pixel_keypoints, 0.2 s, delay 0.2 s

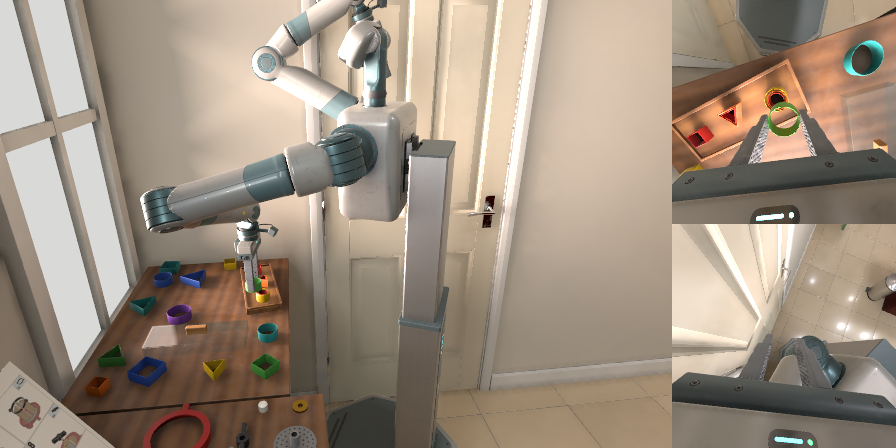R 159 -505 1428, 40 78 47, 34 35 -87, 41. L -278 197 1429, 1 93 38, -4 38 -93, 53. Base. Camera 807, -2 -93 -38

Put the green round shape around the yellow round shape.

R533222501542274501550275501 L423540509423594512427581505 B500500500
